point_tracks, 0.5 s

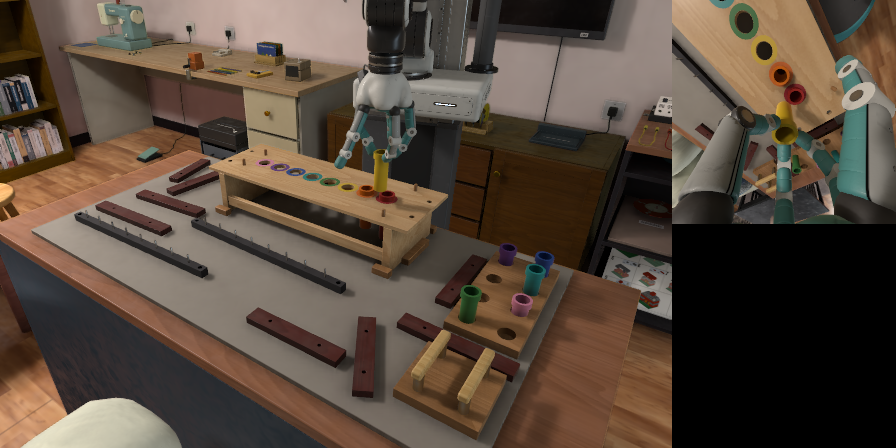R 87 -138 918, 1 87 49, 82 28 -50, 25, tips 0 -20 145, 90 -29 144, 13 17 146, -12 17 146, -96 -31 143. Base. Camera 571, 0 -87 -50
0: (383.6, 86.4, 0.858)
1: (370.6, 147.8, 0.929)
2: (391.5, 152.7, 0.906)
3: (0.000, -0.020, 0.145)
4: (0.090, -0.029, 0.144)
5: (0.013, 0.017, 0.146)
6: (-0.012, 0.017, 0.146)
7: (-0.096, -0.031, 0.143)
base: (0.000, 0.000, 0.000)

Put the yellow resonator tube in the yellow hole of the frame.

0: (349.0, 84.4, 0.929)
1: (342.2, 142.1, 0.997)
2: (354.7, 145.1, 0.982)
3: (0.000, 0.007, 0.128)
4: (0.089, -0.029, 0.145)
5: (-0.004, -0.004, 0.130)
6: (0.005, -0.002, 0.131)
7: (-0.100, -0.032, 0.140)
